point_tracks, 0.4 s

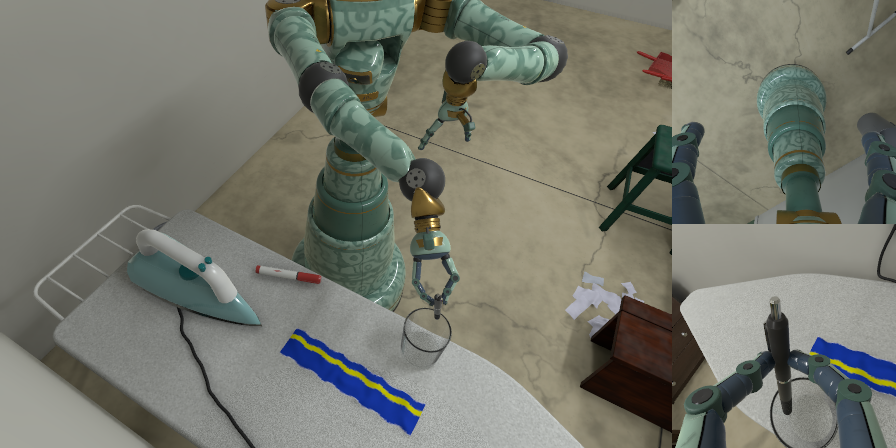R 144 107 632, 10 99 -9, -98 11 16, 6, tips 0 -10 96, 0 7 97. L 216 -163 870, -1 63 78, -97 20 -16, 83, tips 0 50 96, 0 -49 97. Camera 1653, 1 -63 -78
0: (425.2, 215.1, 0.644)
1: (444.2, 296.7, 0.630)
2: (426.2, 298.2, 0.634)
3: (0.000, -0.010, 0.096)
4: (0.000, 0.007, 0.097)
10: (457.7, 88.4, 0.776)
11: (419.8, 145.1, 0.861)
12: (468.0, 136.5, 0.878)
13: (0.000, 0.050, 0.096)
14: (0.000, -0.049, 0.097)

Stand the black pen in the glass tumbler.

0: (420.3, 225.0, 0.670)
1: (436.6, 303.7, 0.656)
2: (423.1, 304.8, 0.659)
3: (0.000, -0.004, 0.094)
4: (0.000, -0.002, 0.093)
10: (457.6, 88.4, 0.776)
11: (419.8, 145.1, 0.861)
12: (468.0, 136.5, 0.878)
